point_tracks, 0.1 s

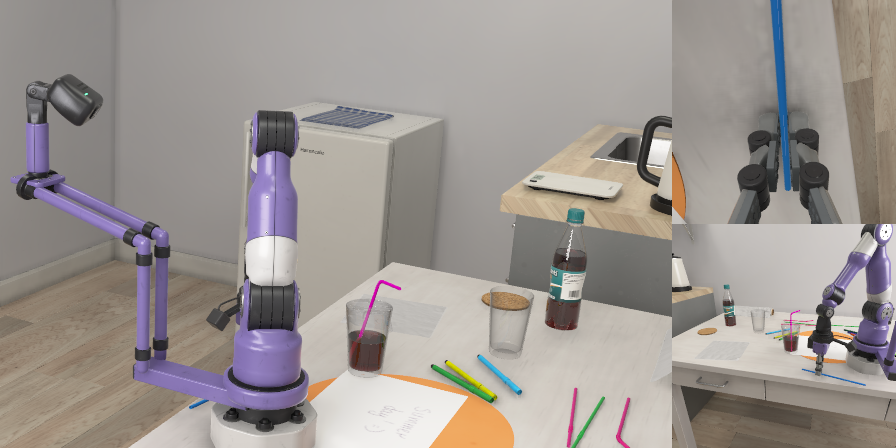R -131 240 1577, -7 96 27, -81 -21 55, 4. Camera 675, 7 -96 -27
0: (257.7, 300.9, 1.544)
1: (259.9, 372.4, 1.570)
2: (248.6, 368.0, 1.583)

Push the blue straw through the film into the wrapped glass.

0: (259.2, 298.0, 1.547)
1: (260.3, 369.3, 1.572)
2: (251.1, 365.7, 1.584)
